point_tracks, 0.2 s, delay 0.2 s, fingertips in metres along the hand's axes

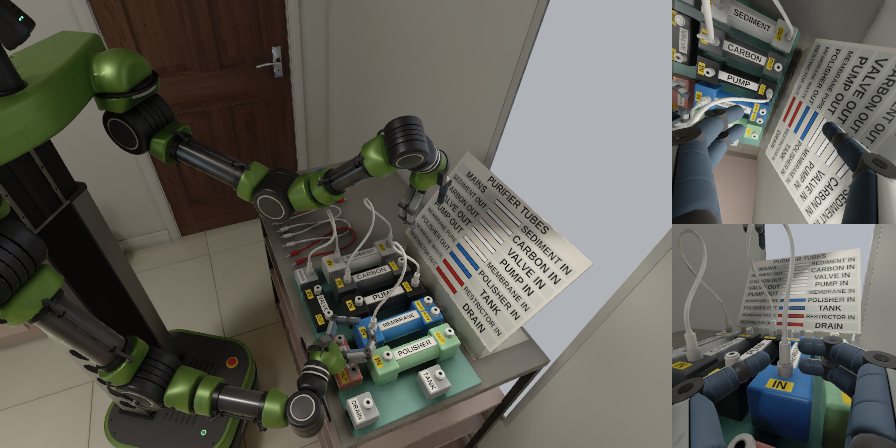R 71 237 897, 79 -50 36, 60 50 -62, 27, tips 0 -23 130, 12 22 130, -12 21 130. L 207 -34 881, 11 67 74, 79 -51 35, 86, tips 0 52 146, 12 -51 146, -12 -51 146. Base. Camera 1757, 1 -72 -70
0: (324.6, 356.0, 0.854)
1: (359.0, 317.5, 0.912)
2: (371.9, 330.8, 0.882)
3 thumb: (0.000, -0.023, 0.130)
4 index: (0.012, 0.022, 0.130)
5 middle: (-0.012, 0.021, 0.130)
10: (428.3, 168.1, 0.793)
11: (440.5, 197.2, 0.900)
12: (408.1, 220.1, 0.863)
13 thumb: (0.000, 0.052, 0.146)
14 index: (0.012, -0.051, 0.146)
15 middle: (-0.012, -0.051, 0.146)
base: (0.000, 0.000, 0.000)

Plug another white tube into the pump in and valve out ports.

0: (312.1, 362.5, 0.833)
1: (348.1, 322.5, 0.890)
2: (361.0, 336.2, 0.861)
3 thumb: (0.000, -0.023, 0.129)
4 index: (0.012, 0.021, 0.130)
5 middle: (-0.012, 0.022, 0.130)
10: (428.3, 168.2, 0.793)
11: (440.4, 197.3, 0.900)
12: (408.1, 220.1, 0.863)
14 index: (0.012, -0.051, 0.147)
